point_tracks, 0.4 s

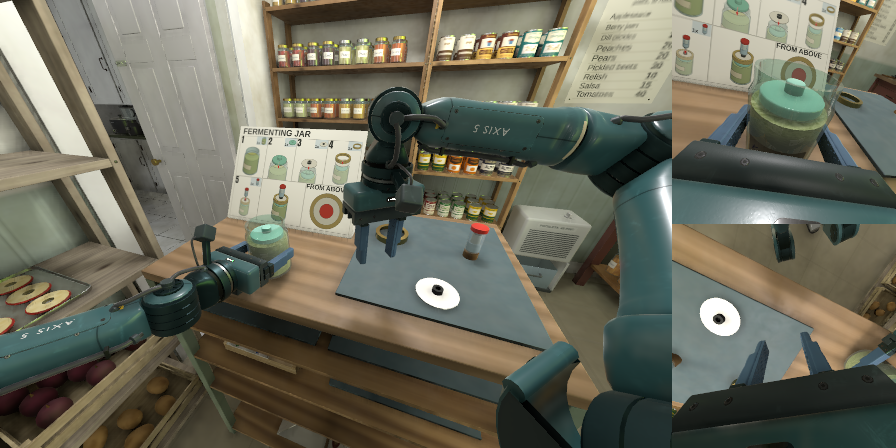R 69 47 381, -1 87 49, -94 16 -30, 46. L -145 54 498, 41 -31 86, 91 21 -36, 87. Base. Head -24 29. Camera 344, 0 -87 -49
0: (383.5, 183.3, 0.323)
1: (392.0, 247.2, 0.391)
2: (357.8, 254.7, 0.372)
10: (224.4, 274.5, 0.395)
11: (289.6, 253.5, 0.478)
12: (251.1, 241.5, 0.517)
base: (0.000, 0.000, 0.000)
head: (-0.425, 0.510)

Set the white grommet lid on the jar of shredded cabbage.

0: (440.5, 201.4, 0.339)
1: (439.9, 260.1, 0.407)
2: (409.0, 267.6, 0.388)
10: (224.5, 274.5, 0.395)
11: (287.8, 252.9, 0.480)
12: (252.8, 242.0, 0.515)
head: (-0.423, 0.510)
